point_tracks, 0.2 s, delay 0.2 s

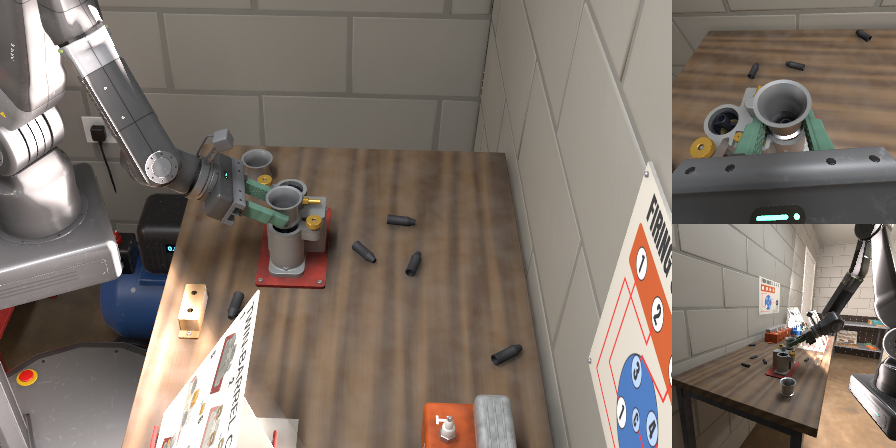R -92 -24 1385, 84 33 43, 12 66 -74, 41. Base. Camera 1028, 0 -75 -67
0: (209.8, 181.8, 1.334)
1: (276.1, 196.1, 1.408)
2: (278.7, 221.0, 1.363)
base: (0.000, 0.000, 0.000)

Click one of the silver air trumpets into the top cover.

0: (210.4, 183.5, 1.335)
1: (276.8, 199.5, 1.406)
2: (279.1, 220.5, 1.367)
